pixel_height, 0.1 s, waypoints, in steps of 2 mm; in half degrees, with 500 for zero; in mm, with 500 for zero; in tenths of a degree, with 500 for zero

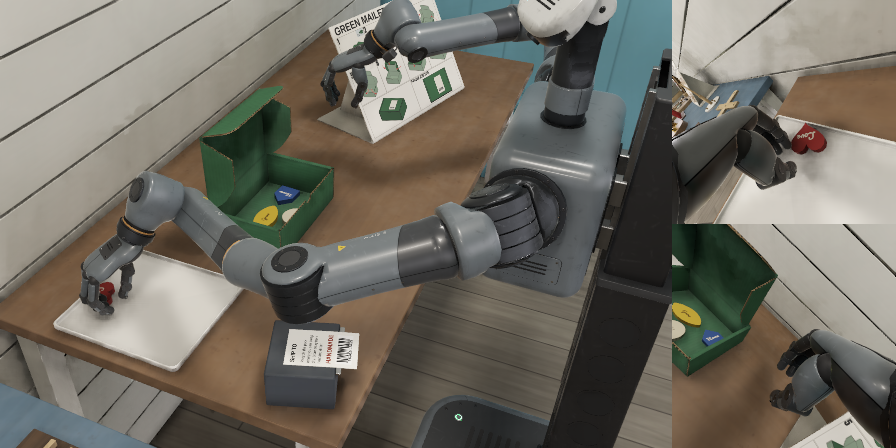R 22 726 1437, -6 100 1, -97 -6 23, 31, tips 17 23 123, 26 70 124, 6 71 125, -15 71 121. L -400 870 942, 0 100 1, 85 -1 53, 19, tips 17 -29 123, 25 -64 124, 6 -66 124, -14 -62 121. Base. Camera 1682, 0 60 80, 100 -1 0

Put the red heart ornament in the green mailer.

R343099478500500500501t499501500i500501500m500501500r500500500 L126292407500500499497t499499501i500503501m500503501r500504500 B500500500
